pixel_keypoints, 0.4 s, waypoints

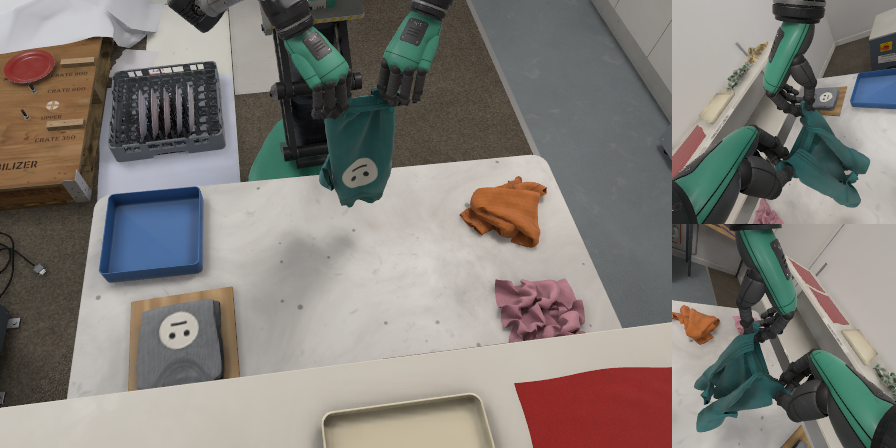R -12 -208 879, -2 55 84, 74 57 -36, 0, tips 16 44 122, 21 59 126, 4 60 126, -12 52 122, -28 55 109. L 103 -233 895, -1 53 85, 50 -73 47, 0, tips 17 -45 121, 22 -60 125, 4 -59 124, -13 -55 122, -28 -56 109. Base. Camera 1093, 2 -53 -85

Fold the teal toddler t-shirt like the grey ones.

R493234499489317499496324501t503525487i499481492m500490496r500500500l500500500 L565215499560297499555307499t502479489i498518493m500506497r500500500l500500500
